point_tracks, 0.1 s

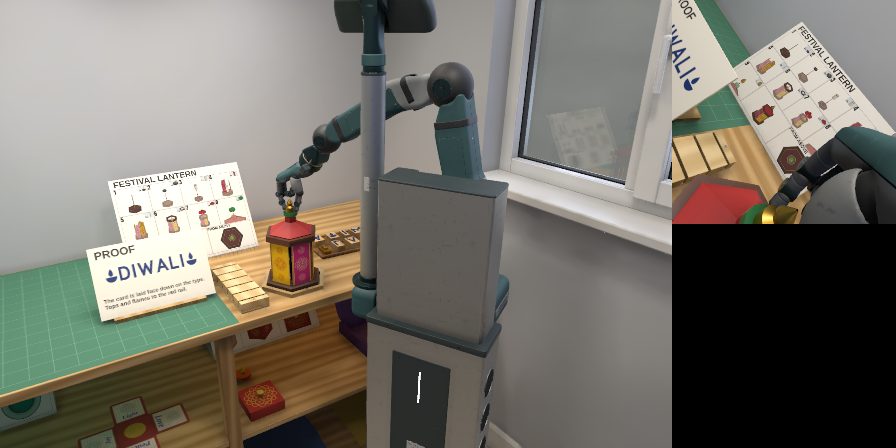R -129 -50 1473, -2 92 39, -83 -23 51, 9, tips 10 30 124, 18 63 125, 7 45 69. Base. Camera 729, -1 -93 -37
0: (288.2, 163.9, 1.426)
1: (293.0, 206.4, 1.465)
2: (284.8, 204.1, 1.480)
3: (0.010, 0.030, 0.124)
4: (0.018, 0.063, 0.125)
5: (0.007, 0.045, 0.069)
base: (0.000, 0.000, 0.000)

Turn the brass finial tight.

0: (288.4, 163.9, 1.426)
1: (291.8, 206.0, 1.468)
2: (286.2, 204.5, 1.478)
3: (0.015, 0.030, 0.124)
4: (0.015, 0.064, 0.125)
